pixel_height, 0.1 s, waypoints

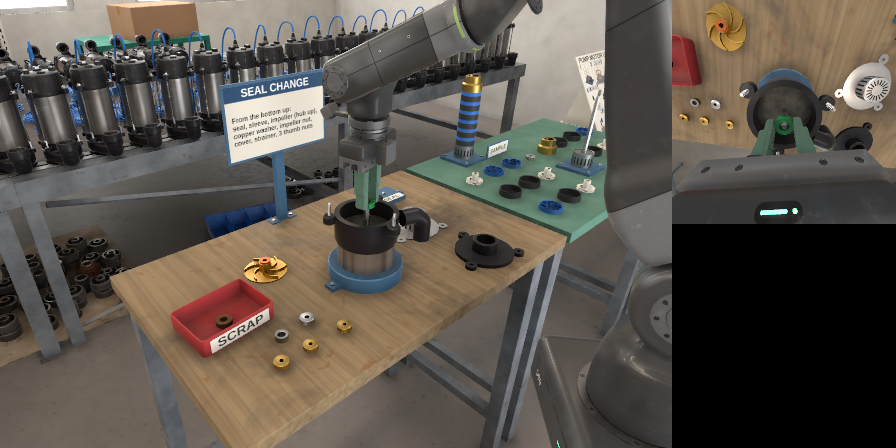R 53 374 768, 0 100 0, 58 0 81, 26. Camera 534, 0 49 87, 100 1 0

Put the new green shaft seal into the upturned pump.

R366210134500501501474
